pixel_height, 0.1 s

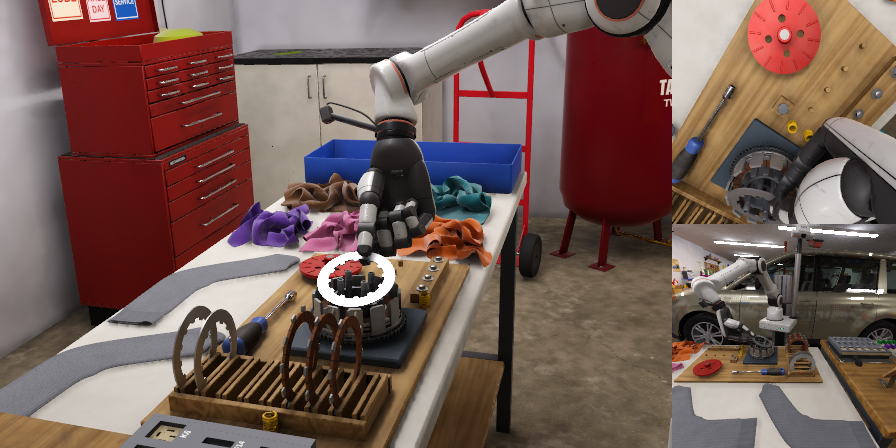R 30 377 1049, -28 36 -89, 21 93 31, 0, tips 21 59 176, 23 76 177, 9 64 89, -15 60 80, -31 59 72. Base. Camera 506, -1 30 95, 100 4 0

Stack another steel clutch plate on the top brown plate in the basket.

R367258114496500500500t502518493i503483493m500500500r500500500l501500500 B500500500
